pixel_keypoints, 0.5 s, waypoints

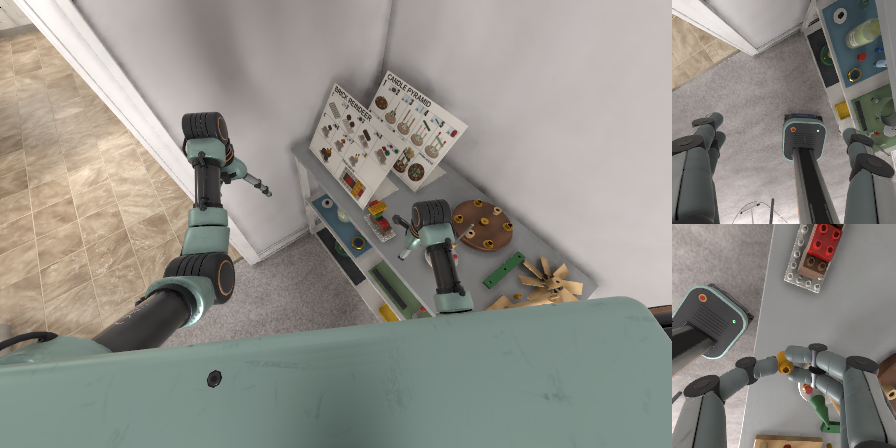R 234 78 776, 5 43 90, 63 -72 30, 6, tips 0 -13 129, 12 9 130, -12 10 131. L -280 -88 723, 0 49 87, 99 -9 5, 126, tips 0 75 145, 12 -74 147, -12 -74 147. Base. Camera 817, 0 -49 -87

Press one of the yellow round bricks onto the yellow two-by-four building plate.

R559451567552482560552476557t500505498i500495497m500494496 L391414500 B500500500
